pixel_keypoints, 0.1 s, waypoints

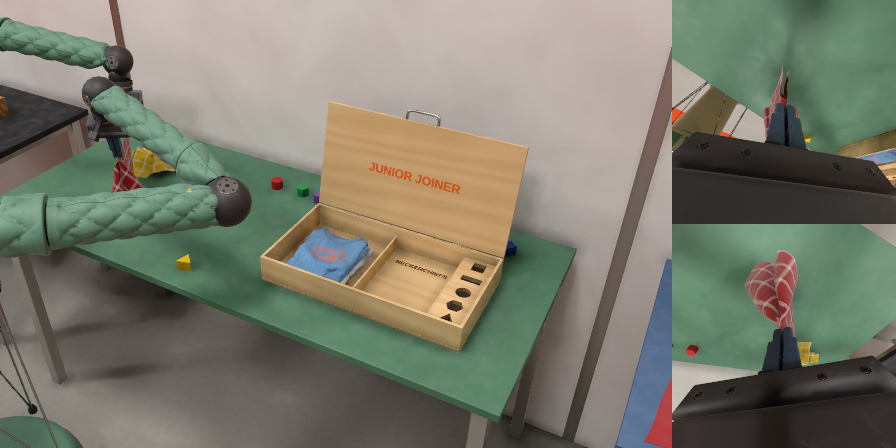R -621 -203 1951, -1 67 75, -100 4 -5, 2. L -630 -277 2060, 1 94 34, 100 -3 5, 2. Base. Camera 1172, 0 -83 -56

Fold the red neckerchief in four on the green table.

R282339497296388498285389496 L288297496300357497289358496 B500501500
